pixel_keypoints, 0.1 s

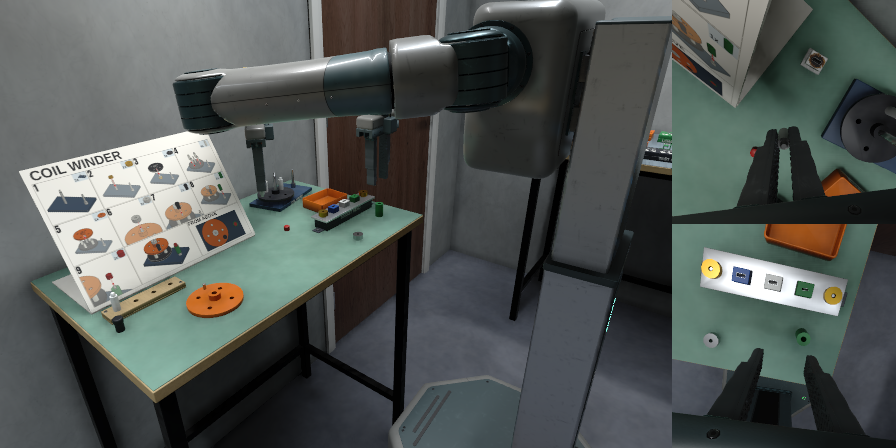R 109 -123 1167, 3 90 43, 59 -36 72, 48. L -198 -103 1184, 3 91 42, -15 -41 90, 12. Base. Camera 514, -3 -90 -43

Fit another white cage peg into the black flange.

R541361500533434500547423500 L433364552437426546437429556 B500500500
